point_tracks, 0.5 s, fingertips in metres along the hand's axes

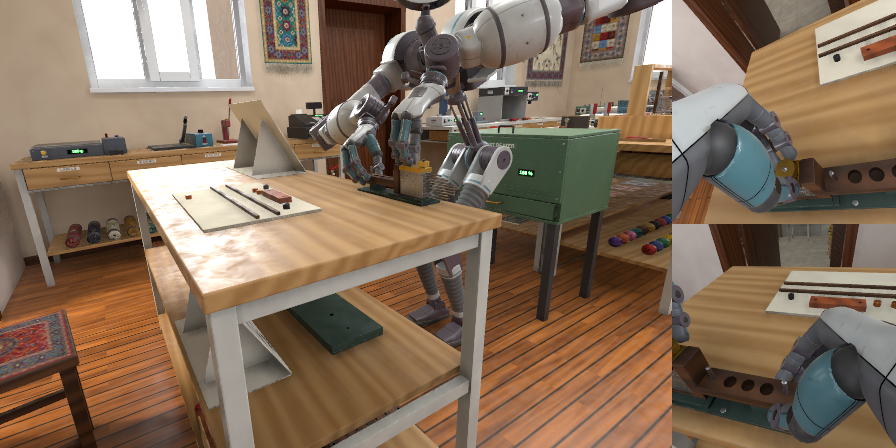R 97 -136 1037, 34 91 -24, -85 19 -49, 26, tips 21 35 153, 28 81 154, 6 81 154. L 173 -161 899, 2 95 31, 62 -26 74, 19, tips 21 -38 154, 34 -78 155, 9 -77 154. Camera 1034, -4 -96 -29
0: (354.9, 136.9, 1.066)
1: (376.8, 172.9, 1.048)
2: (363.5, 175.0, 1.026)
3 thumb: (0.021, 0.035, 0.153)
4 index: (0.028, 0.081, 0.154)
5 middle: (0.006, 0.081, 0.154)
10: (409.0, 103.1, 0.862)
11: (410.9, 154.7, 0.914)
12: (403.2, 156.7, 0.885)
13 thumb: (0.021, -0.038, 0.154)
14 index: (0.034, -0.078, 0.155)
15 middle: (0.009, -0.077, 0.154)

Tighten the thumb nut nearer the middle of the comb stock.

0: (354.8, 136.8, 1.066)
1: (374.7, 173.2, 1.044)
2: (365.7, 174.6, 1.029)
3 thumb: (0.025, 0.067, 0.141)
4 index: (0.029, 0.060, 0.147)
5 middle: (0.007, 0.071, 0.150)
10: (409.0, 103.3, 0.861)
11: (410.1, 155.4, 0.905)
12: (404.5, 156.3, 0.893)
13 thumb: (0.024, -0.060, 0.146)
14 index: (0.032, -0.064, 0.150)
15 middle: (0.008, -0.069, 0.150)
